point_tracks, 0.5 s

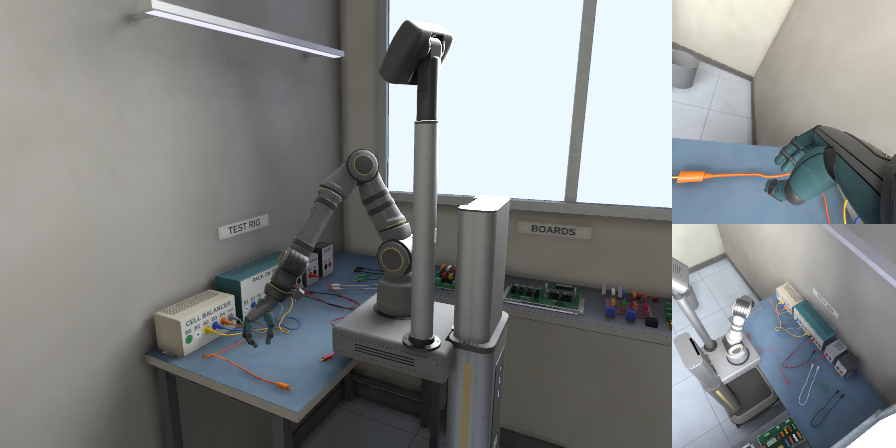R -190 300 1102, 9 99 13, -95 13 -30, 19, tips 12 23 105, 18 55 105, 4 55 106. Base. Camera 625, -2 -98 -22
0: (255.0, 295.2, 1.086)
1: (268.1, 339.0, 1.108)
2: (252.7, 342.2, 1.097)
3: (0.012, 0.023, 0.105)
4: (0.018, 0.055, 0.105)
5: (0.004, 0.055, 0.106)
base: (0.000, 0.000, 0.000)

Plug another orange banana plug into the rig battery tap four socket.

0: (257.3, 305.7, 1.051)
1: (270.9, 348.3, 1.085)
2: (258.2, 355.0, 1.057)
